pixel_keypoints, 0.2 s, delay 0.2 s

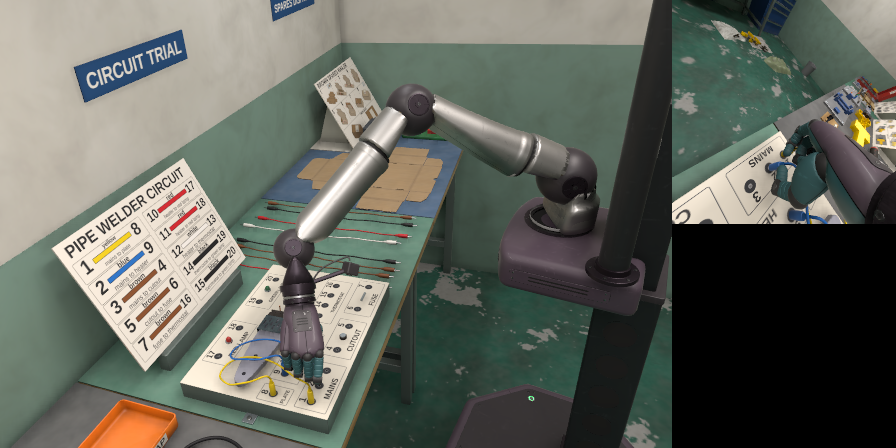R -38 279 999, 7 86 50, 10 49 -87, 6, tips 18 32 107, 18 62 108, 6 43 74, -10 40 67, -21 39 59. Base. Camera 1591, -7 -86 -50

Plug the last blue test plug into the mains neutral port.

R472649502477717499478729504t500504500i501492500m500500500r500500500l500500499 B500500500
